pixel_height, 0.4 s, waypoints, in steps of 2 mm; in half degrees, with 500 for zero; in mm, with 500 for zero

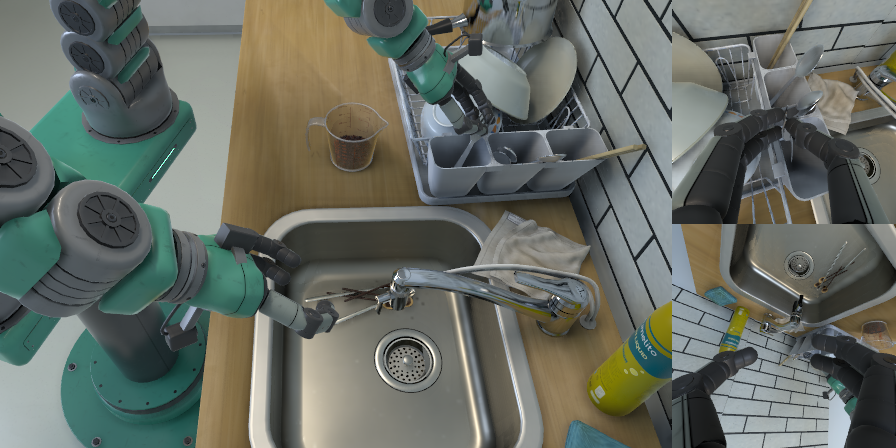R -25 499 292, 66 70 28, -57 22 79, 54, tips 0 -36 134, 12 36 136, -12 35 135. L 224 585 634, 70 70 -16, -22 0 -98, 0, tips 0 10 145, 12 -8 147, -12 -7 146. Camera 1604, 1 80 60, 100 -1 0

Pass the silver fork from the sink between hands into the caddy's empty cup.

R308288552501499500501t500500500i500500500m500501500 L480122509500500500518t500511501i500488500m500488500
